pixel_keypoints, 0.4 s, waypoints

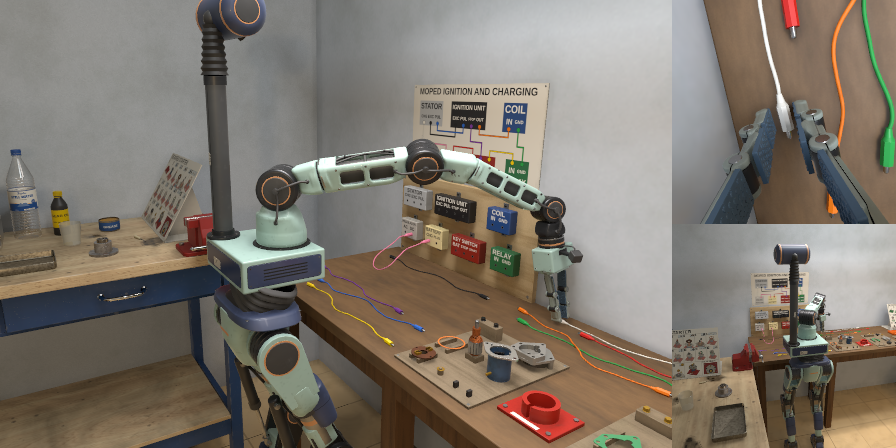R 592 233 1378, 18 97 16, -82 24 -53, 21. Base. Camera 599, 0 -97 -25

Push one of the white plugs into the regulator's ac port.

R715570502725630502716638502 B500500500
